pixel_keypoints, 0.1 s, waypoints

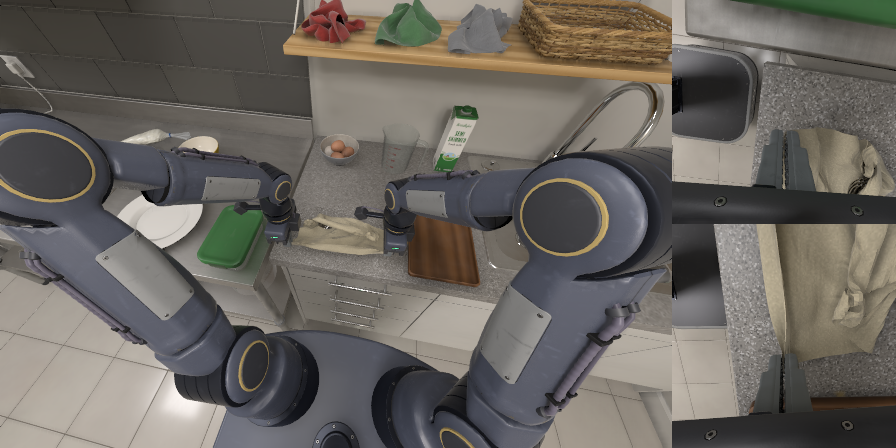R 143 74 673, 0 59 80, 12 -80 59, 2. L -133 48 676, 0 59 81, 12 -80 58, 2. Base. Head 11 54. Camera 636, 0 -59 -81

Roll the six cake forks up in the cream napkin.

R557514522549556515548542522 L444504535453533533450547526 B500499501
